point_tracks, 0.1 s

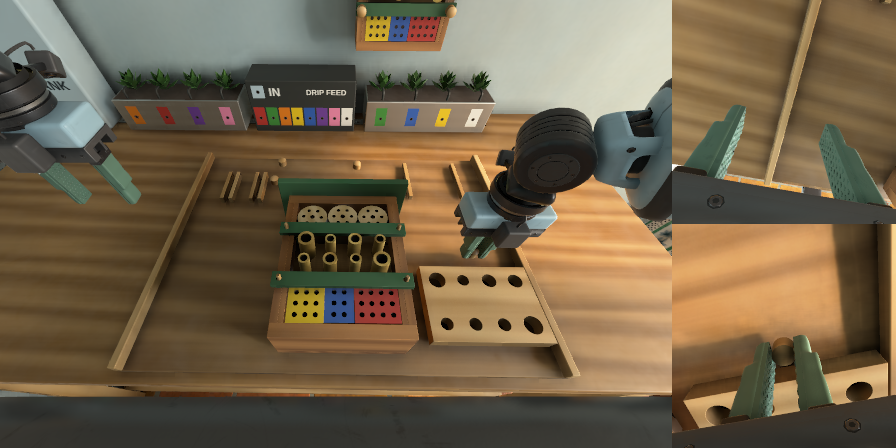R 238 45 464, 0 60 80, 100 1 -1, 17. L -319 -42 372, 1 60 80, 100 0 -1, 61. Base. Head 0 53. Camera 436, 0 -60 -80
0: (509.4, 203.0, 0.368)
1: (462.5, 249.0, 0.464)
2: (484.1, 249.3, 0.464)
10: (22.1, 111.5, 0.276)
11: (132.7, 192.4, 0.371)
12: (74.7, 192.2, 0.372)
base: (0.000, 0.000, 0.000)
head: (0.000, 0.924)

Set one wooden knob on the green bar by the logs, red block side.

0: (514.5, 180.8, 0.336)
1: (468.4, 235.3, 0.432)
2: (481.0, 235.4, 0.432)
10: (21.7, 111.5, 0.275)
11: (132.5, 192.5, 0.371)
12: (74.4, 192.3, 0.372)
